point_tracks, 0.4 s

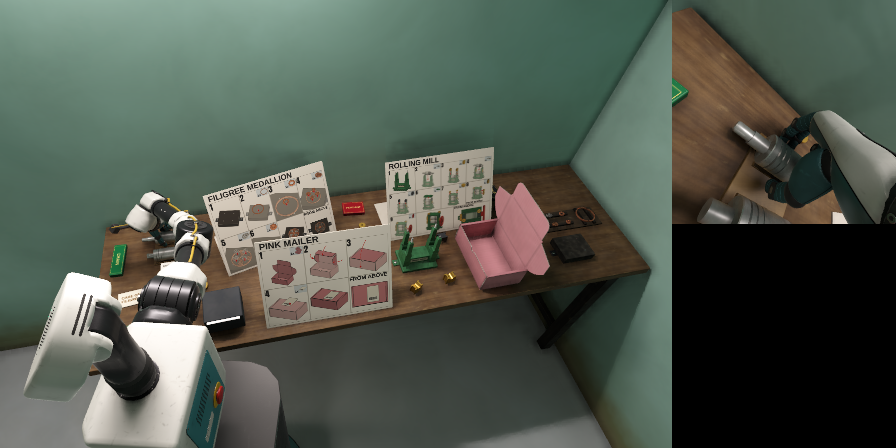R -621 49 1600, 15 68 72, -20 -69 69, 46, tips 15 16 124, 23 77 125, 6 78 125, -10 40 66, -21 39 60. Base. Camera 1319, 3 -63 -77
0: (149.1, 213.6, 1.513)
1: (163.5, 243.1, 1.577)
2: (164.8, 230.1, 1.623)
3: (0.015, 0.016, 0.124)
4: (0.023, 0.077, 0.125)
5: (0.006, 0.078, 0.125)
6: (-0.010, 0.040, 0.066)
7: (-0.021, 0.039, 0.060)
base: (0.000, 0.000, 0.000)

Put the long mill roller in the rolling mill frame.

0: (149.1, 213.6, 1.513)
1: (163.6, 242.1, 1.580)
2: (164.7, 231.0, 1.619)
3: (0.015, 0.022, 0.124)
4: (0.023, 0.075, 0.125)
5: (0.006, 0.072, 0.125)
6: (-0.010, 0.040, 0.065)
7: (-0.021, 0.039, 0.059)
base: (0.000, 0.000, 0.001)
